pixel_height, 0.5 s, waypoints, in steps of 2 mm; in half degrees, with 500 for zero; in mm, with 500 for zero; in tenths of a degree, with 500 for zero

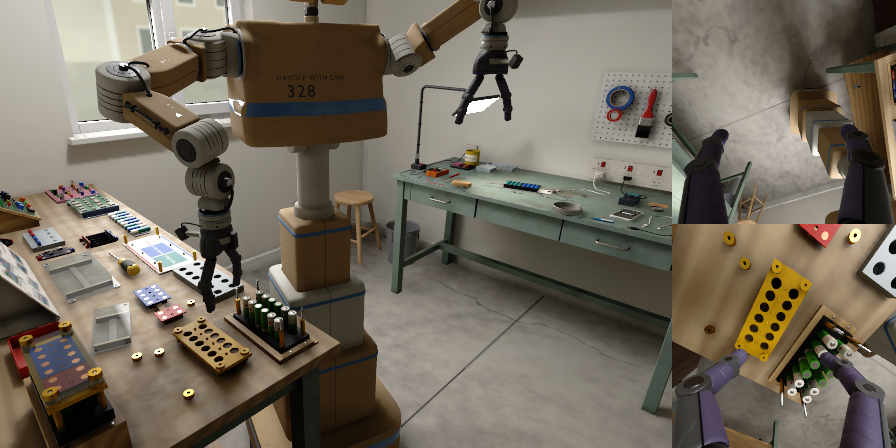R -228 441 749, 1 100 0, 27 0 96, 85, tips 0 -51 146, 0 50 146. L 355 128 1030, 0 100 0, -91 0 -41, 126, tips 0 75 146, 0 -74 147. Base. Camera 1371, 0 36 93, 100 0 0

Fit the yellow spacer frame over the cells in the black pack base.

R206313445500554501501t500500500i500500500 L484116621 B500500500
